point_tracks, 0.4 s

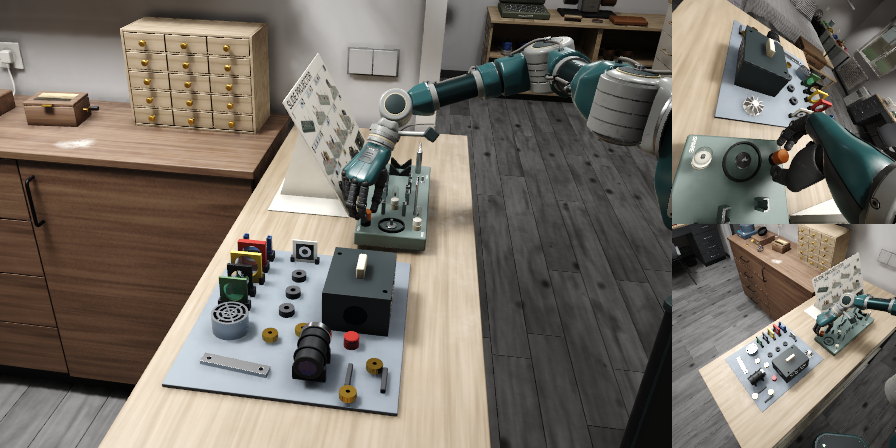R 66 -27 1326, -3 88 48, -62 36 -70, 31, tips 15 24 124, 24 70 125, 6 69 125, -10 41 63, -22 40 57. Base. Camera 695, 2 -87 -49
0: (369.5, 157.4, 1.269)
1: (373.3, 206.1, 1.344)
2: (359.3, 214.6, 1.309)
3: (0.015, 0.024, 0.124)
4: (0.024, 0.070, 0.125)
5: (0.006, 0.069, 0.125)
6: (-0.010, 0.041, 0.063)
7: (-0.022, 0.040, 0.057)
base: (0.000, 0.000, 0.000)

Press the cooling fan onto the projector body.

0: (368.5, 149.2, 1.254)
1: (375.8, 197.4, 1.337)
2: (354.5, 209.1, 1.287)
3: (0.015, 0.011, 0.124)
4: (0.024, 0.083, 0.125)
5: (0.006, 0.082, 0.125)
6: (-0.010, 0.041, 0.065)
7: (-0.021, 0.040, 0.059)
